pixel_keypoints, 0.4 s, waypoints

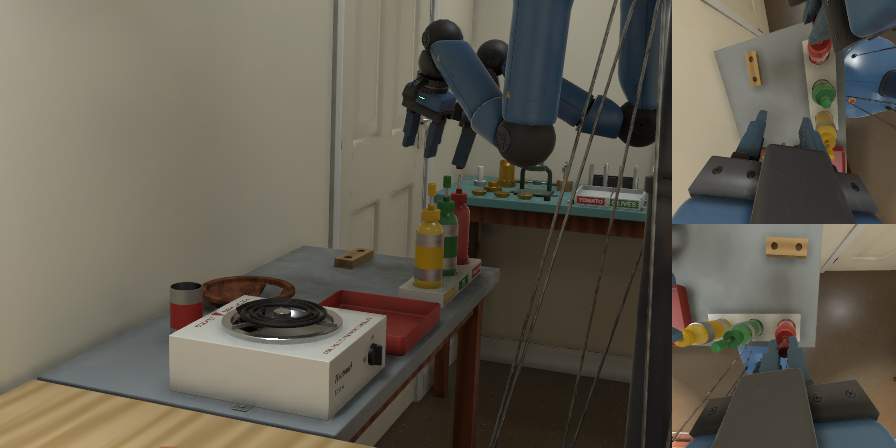R 263 -136 1985, -28 92 26, 21 -20 96, 15. L 169 -158 1891, -15 87 47, 69 43 -58, 48. Base. Camera 521, 2 -98 -21

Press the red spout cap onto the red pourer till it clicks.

R640324500621406503623404496 L593299500 B500500500
